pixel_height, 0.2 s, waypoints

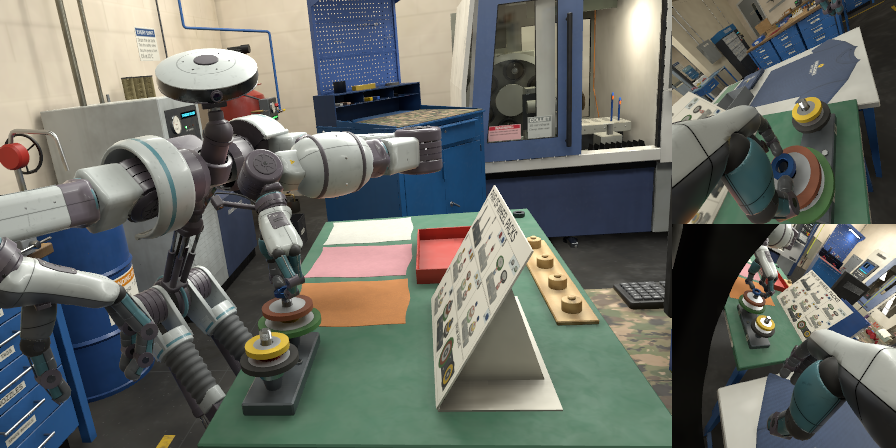R -328 320 581, 0 100 -1, 80 1 60, 58, tips 21 18 154, 30 97 155, 6 97 155. L -143 413 986, 2 100 -3, -45 4 89, 20, tips 25 -30 134, 26 -85 135, 9 -56 79. Base. Camera 546, -3 28 96, 99 11 0

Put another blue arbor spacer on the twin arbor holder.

R094372226500500500501t500500500i500500500m500500500 L287293131500500500485t500497499i501504499m500500500 B500500500
